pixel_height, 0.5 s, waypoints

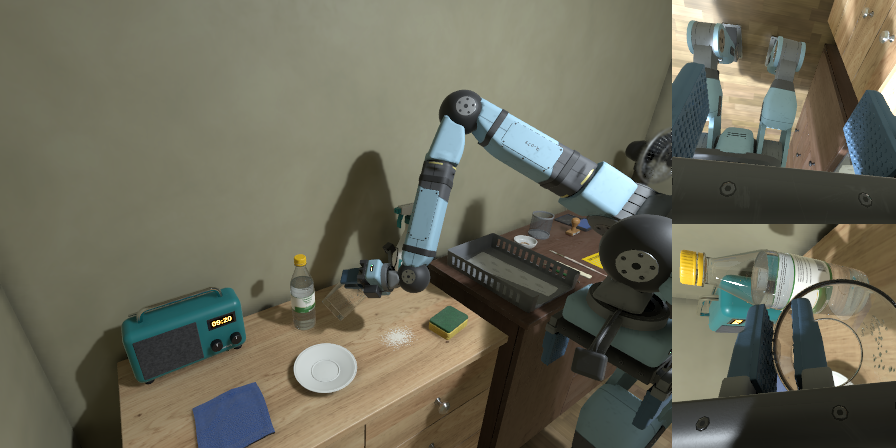R 19 538 799, -88 28 39, 43 83 36, 14. L 304 364 319, 0 100 0, -51 0 86, 94. Camera 694, -1 43 90, 100 2 0

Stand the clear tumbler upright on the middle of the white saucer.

R327309157537462460486 L596378331
